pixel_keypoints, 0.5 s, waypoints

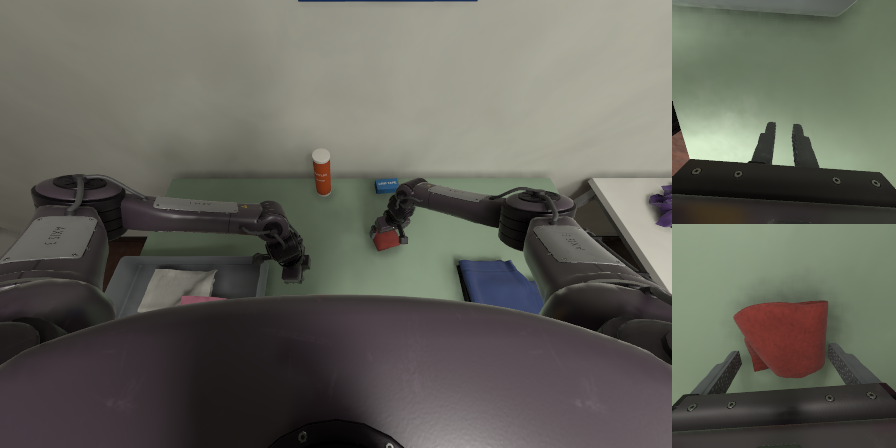R 199 32 886, -1 40 92, -96 24 -12, 109. L -112 159 717, 7 52 85, 1 -85 52, 20. Base. Head 0 62. Camera 842, 0 -47 -88

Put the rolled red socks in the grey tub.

R556494516563507514533518514 L455551500 B500500500
